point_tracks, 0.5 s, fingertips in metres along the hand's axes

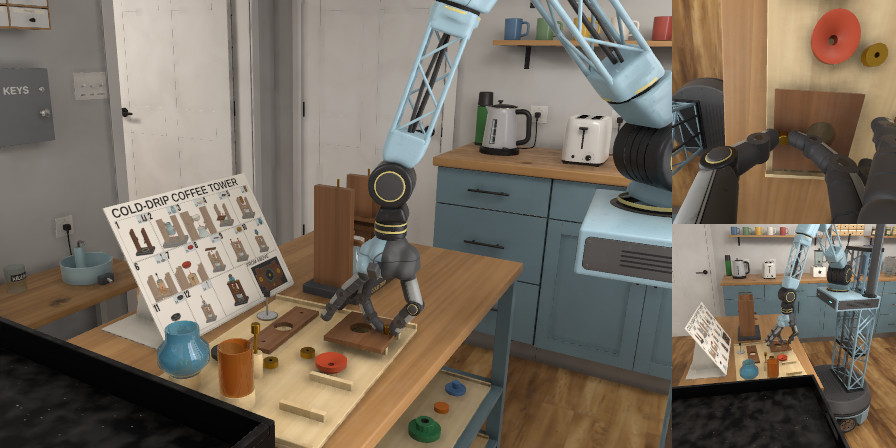R 98 191 1162, -2 96 27, -90 -13 42, 9, tips 0 -18 175, 30 115 165, 0 14 177, -30 115 165. Camera 1358, 1 -96 -28
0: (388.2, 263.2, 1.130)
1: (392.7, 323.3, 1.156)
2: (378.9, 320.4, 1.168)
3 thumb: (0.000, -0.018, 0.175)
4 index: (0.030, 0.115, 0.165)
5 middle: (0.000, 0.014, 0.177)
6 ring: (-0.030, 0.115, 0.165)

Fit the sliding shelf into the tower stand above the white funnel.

0: (391.2, 235.0, 1.131)
1: (393.6, 295.4, 1.159)
2: (384.0, 293.5, 1.168)
3 thumb: (0.000, 0.005, 0.164)
4 index: (0.030, 0.099, 0.174)
5 middle: (0.000, -0.021, 0.158)
6 ring: (-0.030, 0.105, 0.172)
